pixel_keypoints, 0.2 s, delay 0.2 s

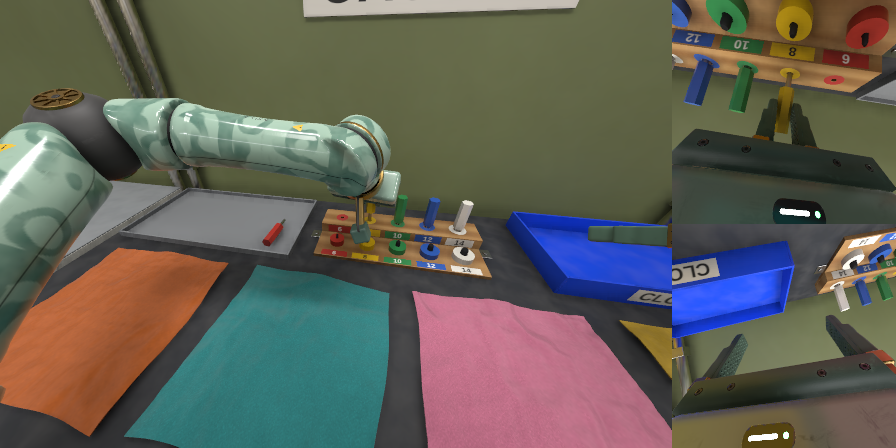R 409 16 299, -7 -1 100, -100 -5 -7, 110. L 73 -51 466, 27 14 95, -93 -21 29, 20. Base. Head 20 36. Camera 318, 0 -81 -58

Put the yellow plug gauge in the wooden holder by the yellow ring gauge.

R921530499 L525441511529465502538468514 B500500500
